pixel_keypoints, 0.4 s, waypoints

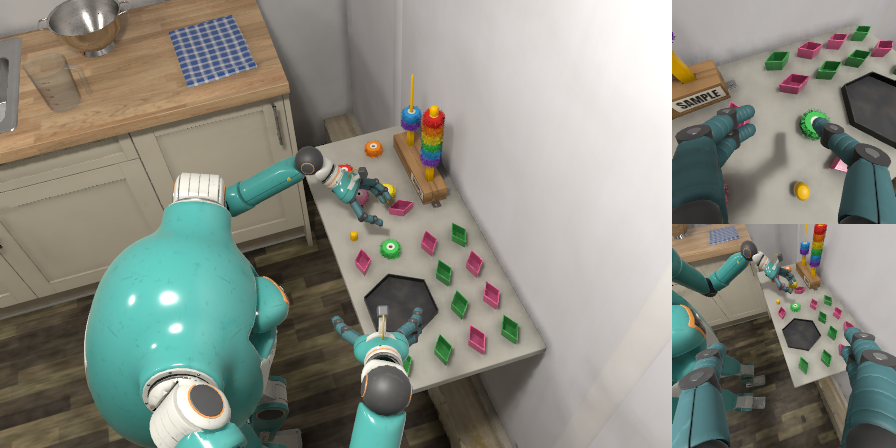R 76 176 1117, 1 -28 96, 100 -4 -2, 126, tips 0 -75 146, 12 74 147, -12 74 147. L 118 -39 1612, 79 50 35, -23 77 -59, 64, tips 0 41 146, 12 -40 147, -12 -40 147. Base. Camera 1349, -7 -62 -78

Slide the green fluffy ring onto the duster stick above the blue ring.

R544690500501645500581640500 L511476502539536495552497496i500499500m500499500 B500500500
